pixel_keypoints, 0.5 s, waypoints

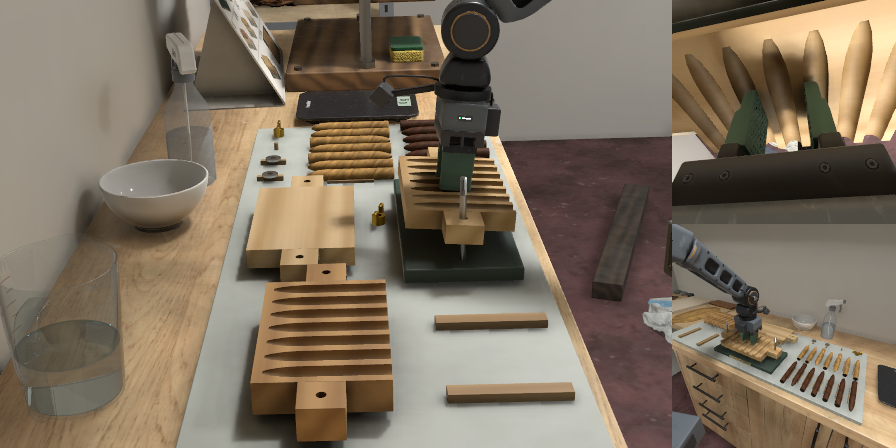R 150 -62 1297, -6 94 34, 1 -34 94, 37. Base. Camera 557, -3 -92 -40

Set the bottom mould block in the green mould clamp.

R626290501617432513615424488 B500500500
